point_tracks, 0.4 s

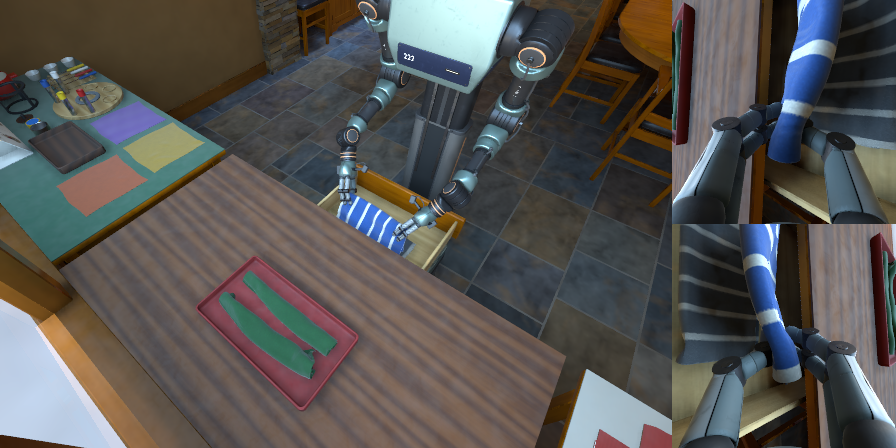R 48 -86 1247, 2 99 11, -49 10 -87, 0, tips 0 -6 143, 12 8 146, -12 8 145. L 219 40 1160, -69 57 45, 49 -10 87, 0, tips 0 6 143, 12 -8 145, -12 -7 145. Base. Camera 1724, 0 -62 -78
0: (347.4, 167.6, 1.234)
1: (349.0, 199.9, 1.256)
2: (346.6, 200.2, 1.238)
3: (0.000, -0.006, 0.143)
4: (0.012, 0.008, 0.146)
5: (-0.012, 0.008, 0.145)
10: (425.7, 214.7, 1.105)
11: (398.6, 234.2, 1.168)
12: (396.8, 234.9, 1.151)
13: (0.000, 0.006, 0.143)
14: (0.012, -0.008, 0.145)
15: (-0.012, -0.007, 0.145)
base: (0.000, 0.000, 0.000)

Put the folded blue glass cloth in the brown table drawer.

0: (347.5, 171.7, 1.252)
1: (348.9, 203.5, 1.271)
2: (346.5, 203.7, 1.254)
3: (0.000, 0.009, 0.135)
4: (0.012, -0.005, 0.139)
5: (-0.012, -0.004, 0.139)
10: (424.5, 219.5, 1.128)
11: (397.8, 238.5, 1.190)
12: (396.0, 239.2, 1.172)
13: (0.000, -0.009, 0.135)
14: (0.012, 0.005, 0.139)
15: (-0.012, 0.005, 0.139)
